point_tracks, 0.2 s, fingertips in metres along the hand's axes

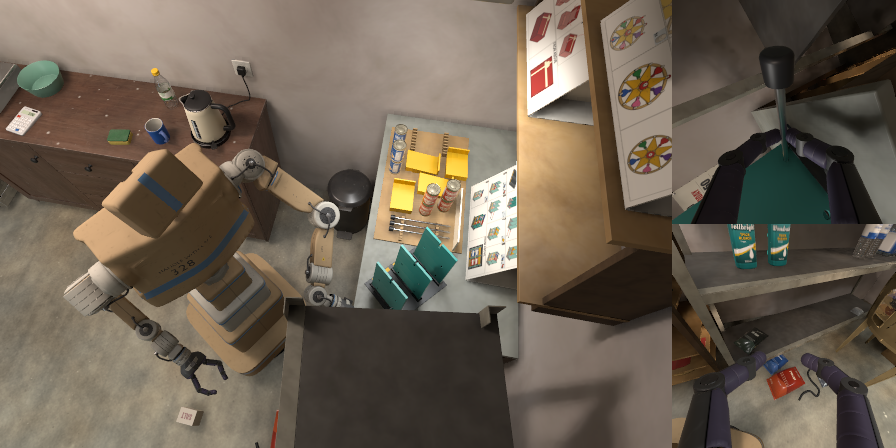R -412 561 1417, 70 67 24, -56 72 -41, 40, tips 0 -29 146, 0 28 147. L 127 344 1429, 84 45 32, -32 -7 94, 2, tips 0 10 145, 0 -9 146. Base. Camera 2306, -1 -44 -90
0: (190.8, 362.7, 1.388)
1: (223.3, 375.4, 1.429)
2: (211.8, 390.4, 1.405)
3 thumb: (0.000, -0.029, 0.146)
4 index: (0.000, 0.028, 0.147)
10: (342.7, 307.2, 1.390)
11: (369.5, 319.3, 1.439)
12: (372.1, 321.1, 1.418)
13 thumb: (0.000, 0.010, 0.145)
14 index: (0.000, -0.009, 0.146)
base: (0.000, 0.000, 0.000)

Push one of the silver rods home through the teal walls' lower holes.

0: (190.8, 362.6, 1.388)
1: (223.3, 375.3, 1.429)
2: (211.8, 390.4, 1.405)
3 thumb: (0.000, -0.028, 0.146)
4 index: (0.000, 0.028, 0.146)
10: (348.7, 303.3, 1.399)
11: (375.6, 315.1, 1.446)
12: (377.9, 316.7, 1.427)
13 thumb: (0.000, -0.003, 0.140)
14 index: (0.000, 0.009, 0.137)
